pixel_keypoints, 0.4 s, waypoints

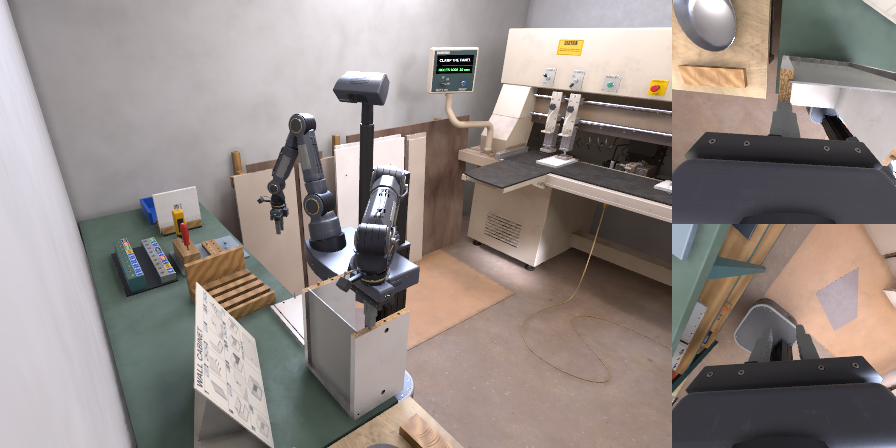R -268 28 1954, 1 90 43, 18 -42 89, 34. L 83 236 994, 1 90 43, -58 -34 74, 0. Base. Camera 946, -1 -90 -43

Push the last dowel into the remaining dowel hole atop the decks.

R442473499442511499445504499 L521553518515610524525621510 B500500500
